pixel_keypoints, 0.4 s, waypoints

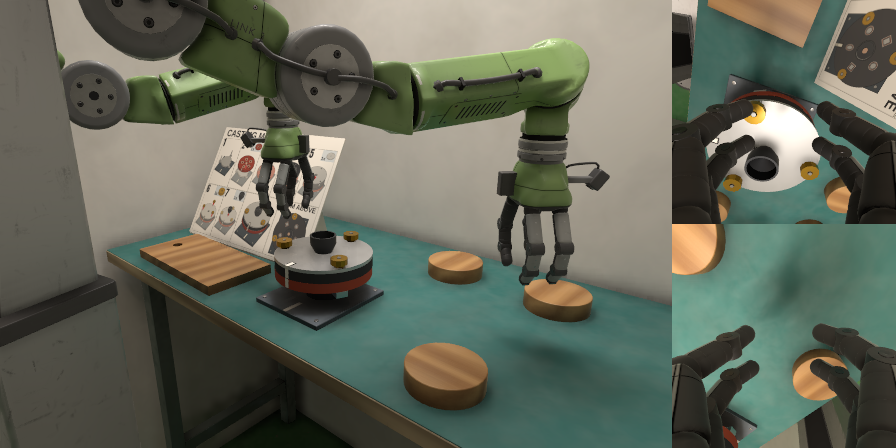R 272 58 678, 2 95 30, 3 30 -95, 49, tips 18 -33 147, 18 33 146, -18 33 147, -18 -32 147. L -92 -36 920, 2 95 30, 42 -28 86, 55, tips 19 36 146, 18 -35 146, -18 -36 147, -18 36 146. Base. Camera 406, -2 -95 -30

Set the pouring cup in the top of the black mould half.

R700436500681545503702575497i500500500m500500500r500500500 L429368537443452538421465535t500500500i500501500m500500500r500500500 B500500500
